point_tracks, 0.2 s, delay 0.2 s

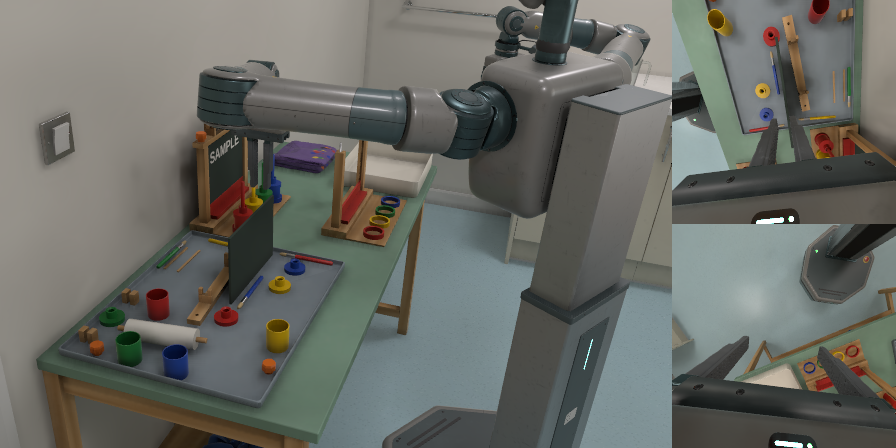R 466 -327 1924, -6 89 46, -76 26 -60, 128. L -183 -101 1599, -5 89 46, -95 -18 24, 22. Base. Camera 1671, 6 -89 -46
0: (502.0, 70.2, 1.869)
1: (510.0, 107.1, 1.968)
2: (478.9, 115.2, 1.880)
10: (259.6, 134.4, 1.544)
11: (251.5, 179.9, 1.604)
12: (267.6, 182.8, 1.594)
base: (0.000, 0.000, 0.000)

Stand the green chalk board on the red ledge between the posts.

0: (502.0, 70.2, 1.869)
1: (510.1, 107.1, 1.968)
2: (478.9, 115.2, 1.880)
10: (251.0, 157.9, 1.540)
11: (243.1, 202.7, 1.600)
12: (259.2, 205.8, 1.589)
